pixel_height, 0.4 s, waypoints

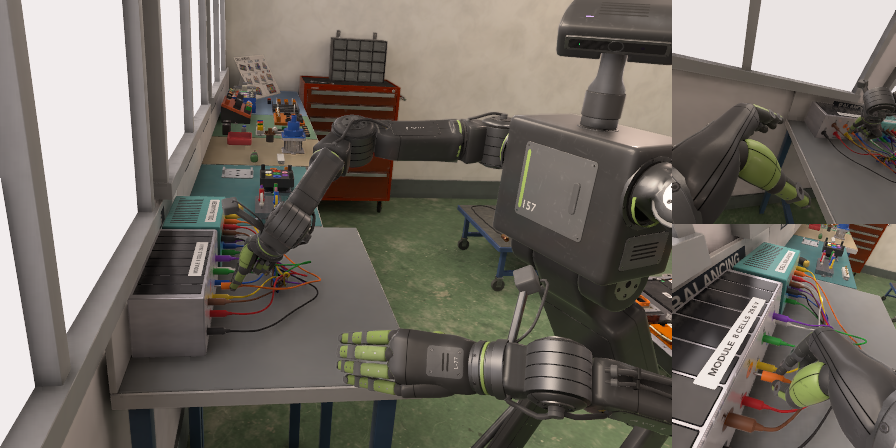R -169 514 983, -46 89 -3, -5 0 100, 1, tips 15 34 124, 16 55 126, 6 45 63, -10 42 56, -22 42 51. L 91 411 620, -34 53 77, 94 23 26, 96, tips 15 12 123, 21 -106 124, 4 -106 125, -13 -107 122, -28 -104 102. Base. Camera 602, 2 36 93, 100 -6 0

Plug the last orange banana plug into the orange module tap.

R230281086500503500499t502518494i504481492m500499500r500500500l500500500 L385347191500500500500 B500500500
